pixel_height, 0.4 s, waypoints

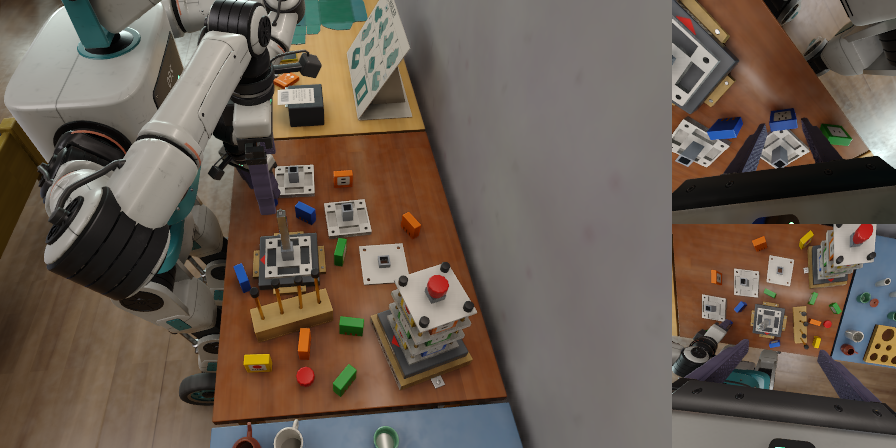R -120 536 516, 0 100 0, 9 0 -100, 128. L -200 867 788, 12 97 22, -88 0 48, 64. Base. Camera 931, -1 79 61, 100 1 0

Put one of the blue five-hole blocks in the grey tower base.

R267175395 L265193040500500500500 B500500500
